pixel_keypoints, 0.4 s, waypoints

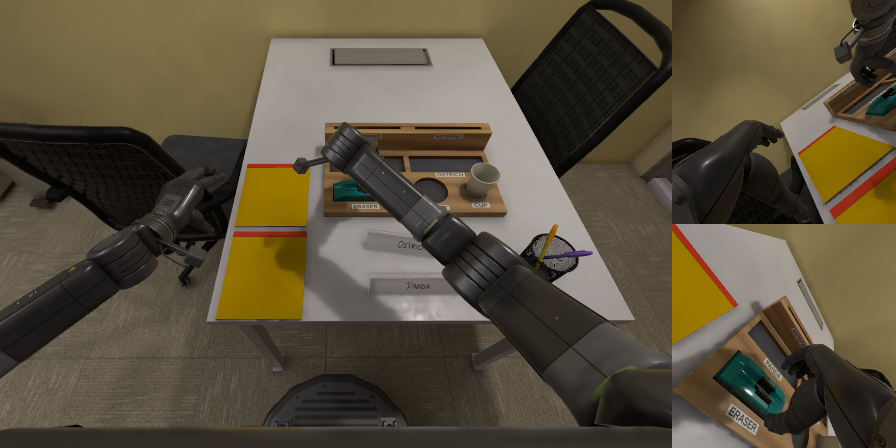R 66 -119 769, 34 50 80, -4 -84 54, 68, tips 15 5 124, 21 88 126, 4 88 126, -12 89 122, -28 91 109. L -259 -44 668, 17 2 99, -16 99 1, 96, tips 15 12 123, 21 -106 124, 4 -106 125, -13 -107 122, -28 -104 102. Base. Head 0 54. Camera 656, 0 -57 -82

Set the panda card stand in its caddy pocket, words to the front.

R586429369570499415568442403t500500500i500500500m500500500r500500500l500500500 L407501463442547458438462472 B500500500
